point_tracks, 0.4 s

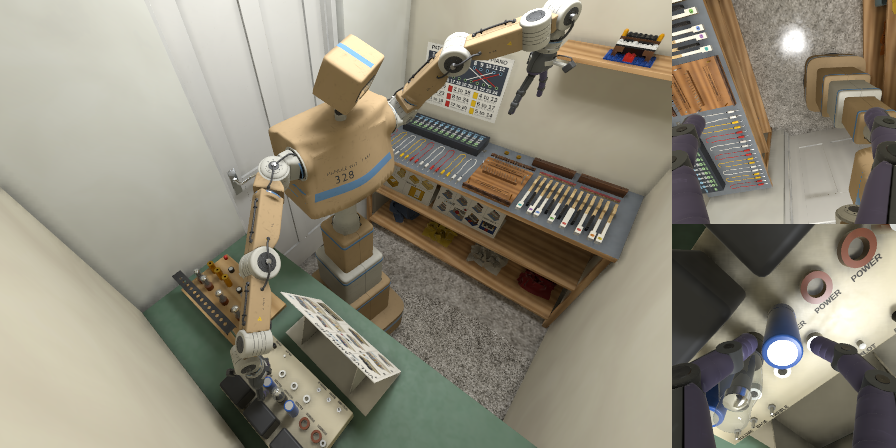R -222 506 1038, 8 65 76, -3 -76 65, 43, tips 0 -30 146, 0 29 146. L 586 -379 994, 8 66 74, -79 50 -36, 126, tips 0 75 146, 0 -74 147. Base. Camera 1227, -7 -66 -74
0: (255.7, 369.5, 0.947)
1: (264.7, 391.6, 1.017)
2: (266.9, 370.5, 1.058)
3: (0.000, -0.030, 0.146)
4: (0.000, 0.029, 0.146)
10: (541.1, 59.2, 0.905)
11: (511.6, 108.6, 0.968)
12: (538.8, 91.6, 1.021)
13: (0.000, 0.075, 0.146)
14: (0.000, -0.074, 0.147)
base: (0.000, 0.000, 0.000)

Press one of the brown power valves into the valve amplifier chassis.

0: (249.0, 359.1, 0.926)
1: (258.7, 382.4, 0.997)
2: (261.0, 361.4, 1.037)
3: (0.000, -0.030, 0.145)
10: (541.2, 59.3, 0.905)
11: (511.7, 108.7, 0.968)
12: (538.9, 91.6, 1.021)
